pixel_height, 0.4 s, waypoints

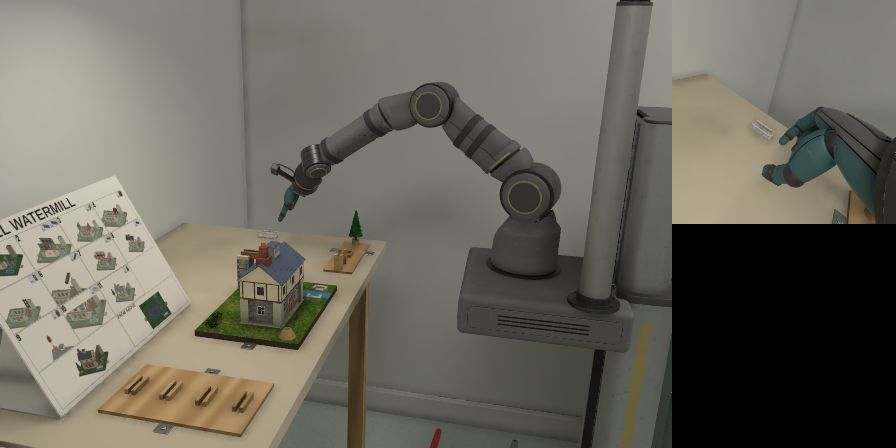R -131 474 1584, -45 89 3, 8 1 100, 20, tips 13 16 104, 13 62 105, 5 37 62. Base. Camera 566, 0 30 95, 100 -1 0

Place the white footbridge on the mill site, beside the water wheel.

R282223043504524519501t500500500i500500500m500500500 B500500500
